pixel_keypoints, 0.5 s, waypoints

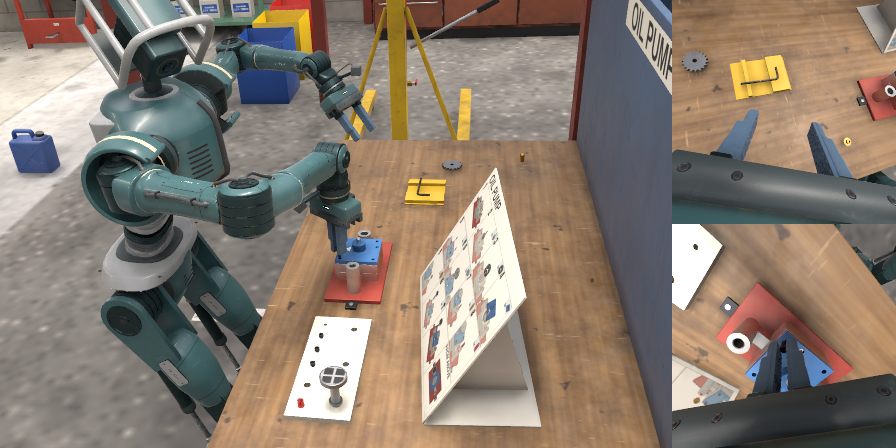R 6 49 1470, 8 86 50, -70 -31 64, 8. L 70 -240 1788, 58 81 5, -57 46 -68, 59. Base. Camera 1743, -8 -86 -51

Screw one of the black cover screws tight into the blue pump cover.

R498462504505537506499532503 L499304500
